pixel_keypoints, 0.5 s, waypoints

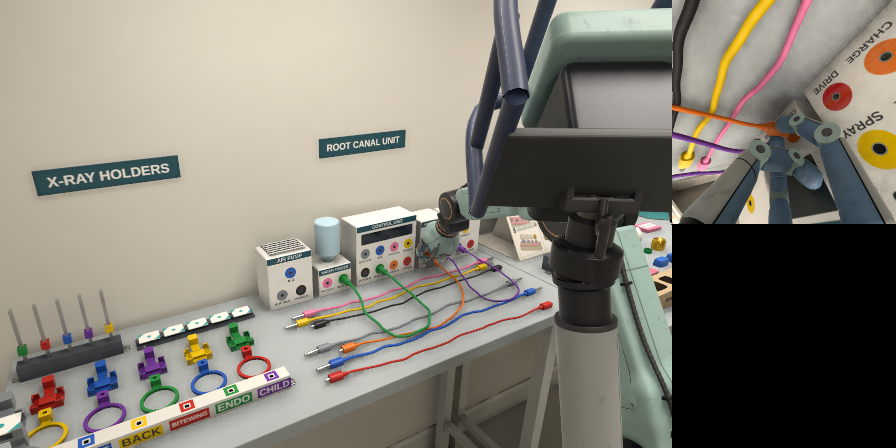R 256 87 1196, -8 52 85, -52 -75 41, 20, tips 0 28 101, 11 -8 142, -11 -3 143. Base. Camera 553, -2 -93 -36

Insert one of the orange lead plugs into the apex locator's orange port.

R612507521591550510587538507t500500500i482507495m517501492 B500500500
